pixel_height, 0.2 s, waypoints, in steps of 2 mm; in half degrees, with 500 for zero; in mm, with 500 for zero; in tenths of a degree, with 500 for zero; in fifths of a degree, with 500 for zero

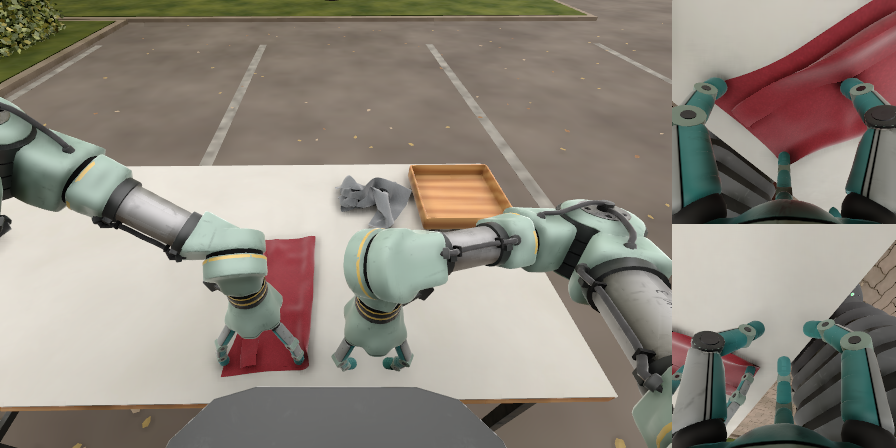R 55 519 218, 0 100 0, 1 0 -100, 51, tips 0 -34 147, 29 17 147, -29 17 146. L -132 563 262, 1 100 -1, -1 1 100, 134, tips 0 75 146, 66 -38 147, -65 -37 147. Base. Head 0 45. Camera 1397, 0 71 71, 100 0 0

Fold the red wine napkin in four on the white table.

R368350439500500500501t500500500i500500500m500500500 L264337417500500500483t500488502i490506502m510505503 B500500500 E500500
